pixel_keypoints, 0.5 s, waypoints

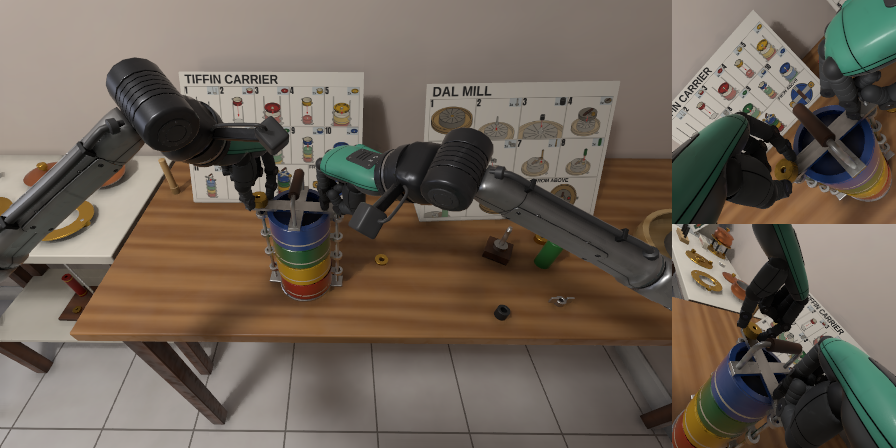R -12 -29 490, -26 47 84, -66 -72 20, 0, tips 21 44 80, 17 51 125, 6 44 74, -10 40 66, -22 38 60. L -118 -39 490, 0 69 72, -26 70 -67, 3, tips 6 -35 125, 25 -64 125, 6 -43 70, -9 -41 62, -22 -40 56. Base. Head 0 42. Camera 543, 0 -70 -72

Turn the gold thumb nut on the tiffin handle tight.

R514403524496484518488472518t500500500i500498499m500500500r500500500l500500501 L405353504419468500426450506t492500500i507498501m500500499r500500499l501500499 B500500500
